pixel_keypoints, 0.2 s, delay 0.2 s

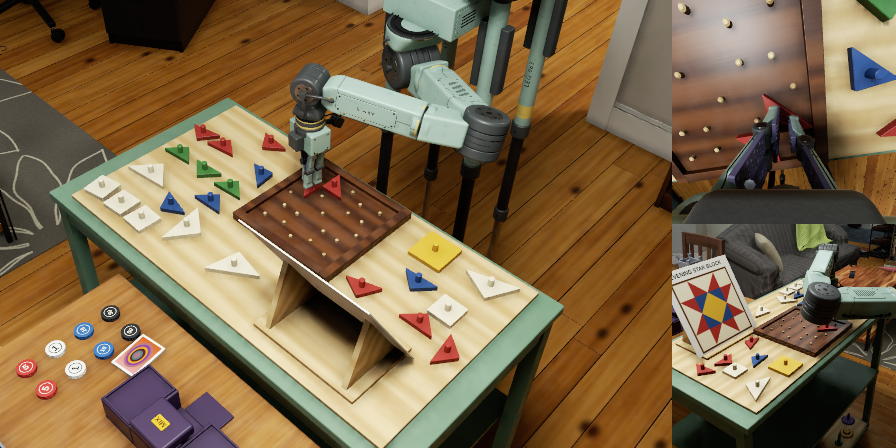R -60 -107 1785, -3 72 69, -59 -57 57, 10. Base. Camera 2038, 3 -72 -69

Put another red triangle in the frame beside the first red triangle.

R473368502476435503470427501 B500500500
